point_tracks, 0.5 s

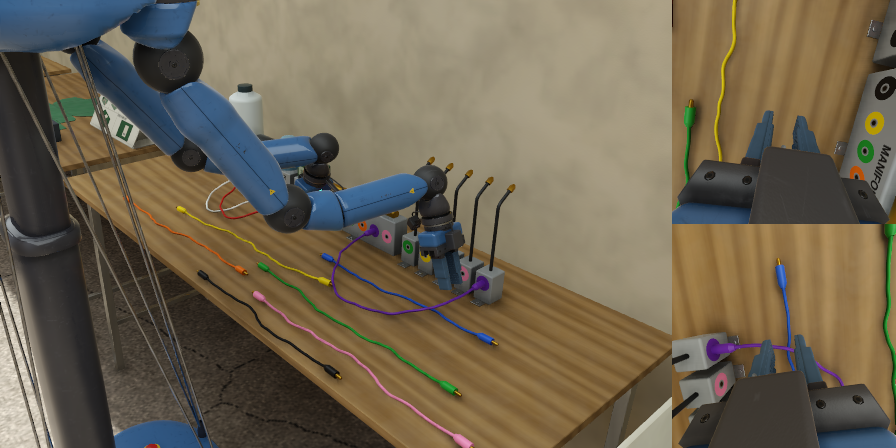R 250 126 1436, 23 96 18, -73 29 -62, 28. L -83 -21 1754, -24 74 63, 74 -28 61, 28. Base. Camera 822, 0 -90 -43
0: (438.3, 227.9, 1.414)
1: (456.0, 276.6, 1.450)
2: (442.5, 284.1, 1.421)
10: (313.8, 179.9, 1.679)
11: (310.8, 212.6, 1.768)
12: (297.0, 217.4, 1.739)
base: (0.000, 0.000, 0.000)

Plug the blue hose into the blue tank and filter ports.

0: (438.0, 227.6, 1.415)
1: (455.7, 276.3, 1.451)
2: (442.3, 283.8, 1.421)
10: (313.6, 179.8, 1.680)
11: (310.6, 212.5, 1.769)
12: (296.9, 217.3, 1.740)
base: (0.000, -0.087, -0.001)
